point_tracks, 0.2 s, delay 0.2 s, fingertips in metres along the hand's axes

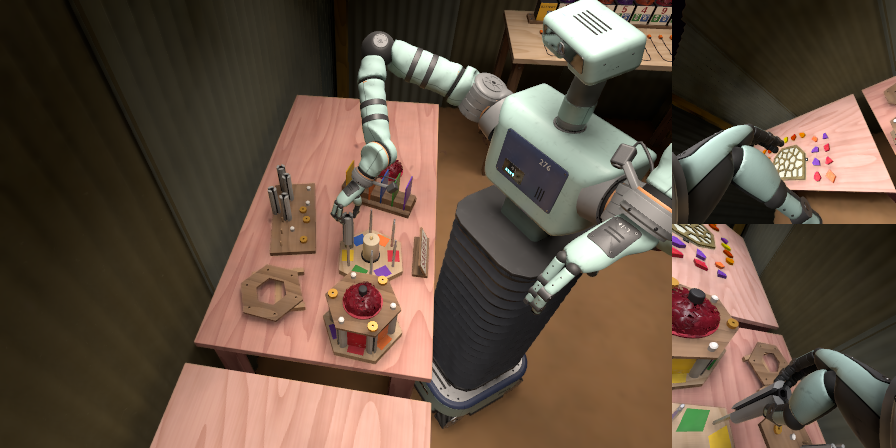R 32 -19 1169, 3 65 76, -90 35 -27, 23, tips 13 21 104, 20 56 105, 6 57 105. L 286 77 527, 3 66 75, 90 -35 27, 81, tips 13 10 103, 18 -89 104, 3 -90 105. Base. Camera 1987, -3 -65 -76
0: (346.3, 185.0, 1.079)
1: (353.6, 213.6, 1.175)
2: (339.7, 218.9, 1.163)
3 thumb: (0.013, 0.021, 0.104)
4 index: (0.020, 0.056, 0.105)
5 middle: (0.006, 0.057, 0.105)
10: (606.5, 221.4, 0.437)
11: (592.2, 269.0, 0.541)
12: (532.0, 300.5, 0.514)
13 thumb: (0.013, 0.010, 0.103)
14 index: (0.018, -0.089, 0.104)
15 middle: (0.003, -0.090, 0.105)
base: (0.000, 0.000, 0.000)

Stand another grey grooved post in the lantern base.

0: (346.6, 198.0, 1.116)
1: (351.3, 225.6, 1.210)
2: (342.5, 229.0, 1.202)
3 thumb: (0.015, 0.039, 0.099)
4 index: (0.019, 0.047, 0.103)
5 middle: (0.005, 0.049, 0.102)
10: (606.2, 221.4, 0.437)
11: (592.1, 269.1, 0.541)
12: (531.8, 300.5, 0.514)
